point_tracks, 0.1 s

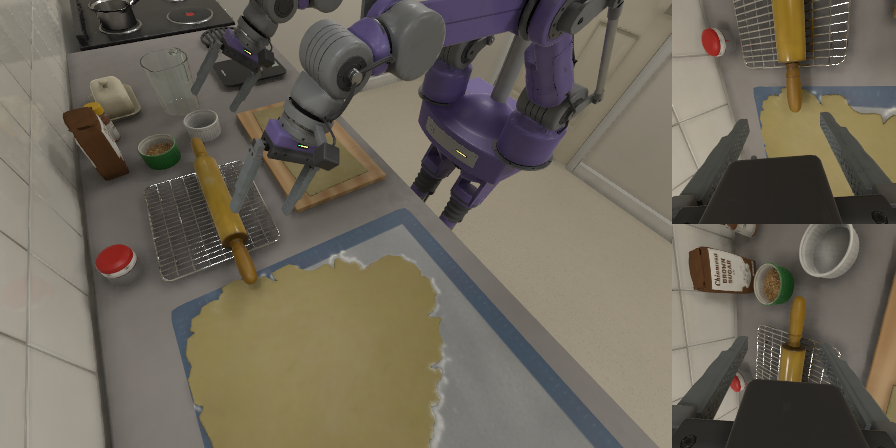R -267 -281 710, -63 64 44, 65 13 75, 80. L -115 -29 508, -48 71 52, 74 2 67, 80. Camera 567, 3 -61 -79
0: (242.4, 49.5, 0.658)
1: (193.1, 86.6, 0.673)
2: (235.1, 105.9, 0.748)
10: (294.1, 141.4, 0.446)
11: (289.1, 206.3, 0.541)
12: (232.7, 202.6, 0.475)

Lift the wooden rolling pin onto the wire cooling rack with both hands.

done
